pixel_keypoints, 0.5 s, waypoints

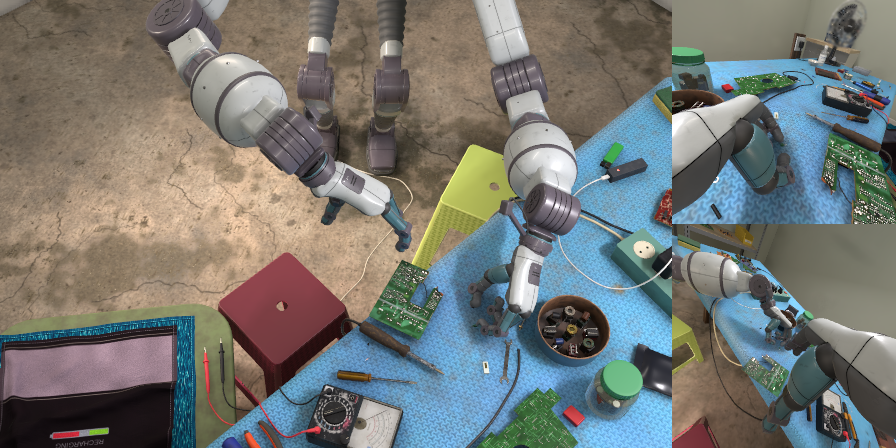R 52 6 1449, 5 57 82, 94 24 -22, 119, tips 21 -14 152, 30 130 154, 6 130 154. L 272 179 1557, -66 53 53, -21 -81 55, 12, tips 24 -35 133, 26 -81 135, 8 -54 93. Camera 1397, 0 -56 -83

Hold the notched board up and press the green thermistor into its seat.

R526443500t500500500i500500500m500500500 L690614491638634499640660497t500500500i500499500m500500500
